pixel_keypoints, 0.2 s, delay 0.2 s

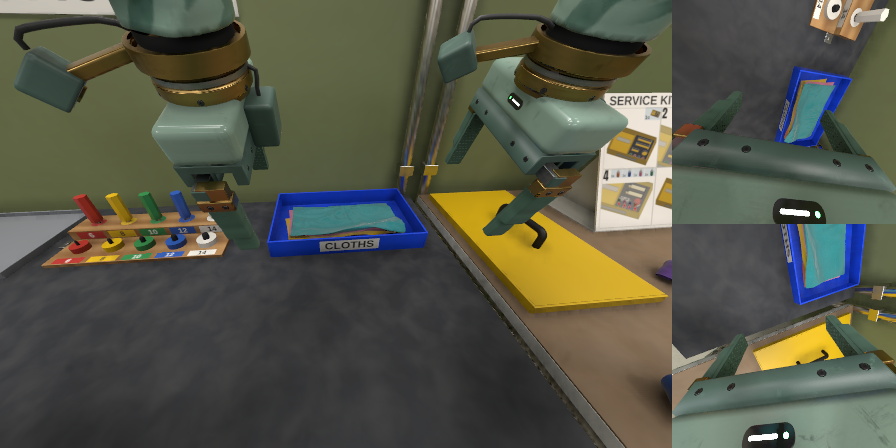R 175 -47 282, -3 56 83, -9 -83 56, 110. L -96 -34 262, -3 56 83, -9 -83 55, 110. Base. Head -6 36. Camera 317, 0 -81 -58

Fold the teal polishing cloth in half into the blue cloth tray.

R722284478668508477620393487 L368286471421400484407529475 B500500500
